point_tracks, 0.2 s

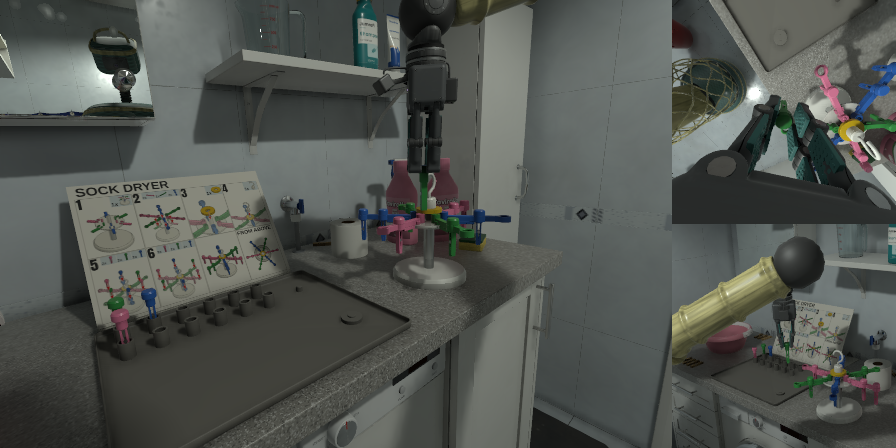R 151 -108 568, 4 97 23, 15 -23 96, 21. Base. Camera 307, -5 -97 -22
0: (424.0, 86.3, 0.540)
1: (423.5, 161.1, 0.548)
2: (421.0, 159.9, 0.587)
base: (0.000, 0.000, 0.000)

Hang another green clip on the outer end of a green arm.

0: (452.4, 82.0, 0.548)
1: (452.1, 155.6, 0.565)
2: (448.8, 155.2, 0.585)
